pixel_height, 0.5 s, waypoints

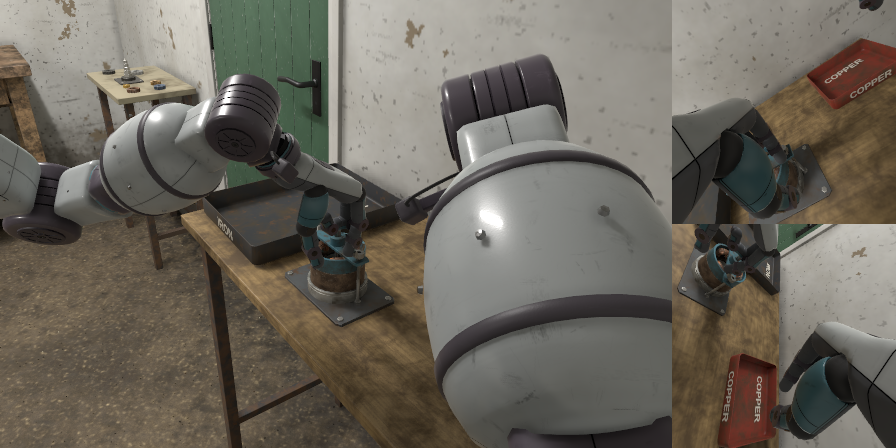R 214 323 520, 49 87 3, -7 1 100, 10, tips 21 36 153, 23 79 155, 9 55 93. L -3 410 672, 1 100 -1, -82 1 -57, 20, tips 21 -30 154, 22 -88 155, 9 -54 93. Camera 532, 0 48 88, 100 -1 0

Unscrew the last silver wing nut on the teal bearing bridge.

R515255209500500500501t500500500i500500500m500500500 L355245122500500500498t500500500i500503499m500500499
